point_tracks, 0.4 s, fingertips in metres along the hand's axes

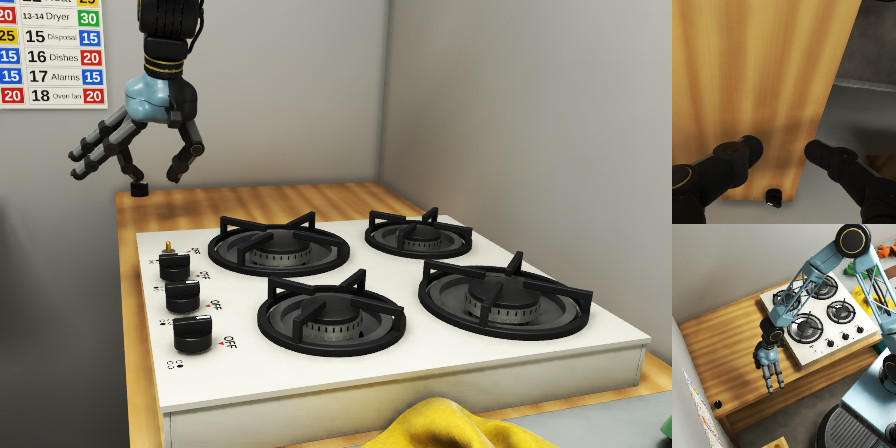R -310 -92 1117, -21 84 51, -90 3 -42, 37, tips 0 -31 176, 30 125 157, 0 29 178, -30 125 157. Camera 365, 4 -95 -30
0: (159.7, 104.5, 1.056)
1: (171.5, 169.4, 1.129)
2: (137.5, 169.3, 1.105)
3 thumb: (0.000, -0.031, 0.176)
4 index: (0.030, 0.125, 0.157)
5 middle: (0.000, 0.029, 0.178)
6 ring: (-0.030, 0.125, 0.157)

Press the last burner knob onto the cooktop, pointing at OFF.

0: (153.2, 103.8, 1.150)
1: (163.9, 163.1, 1.225)
2: (132.4, 163.1, 1.200)
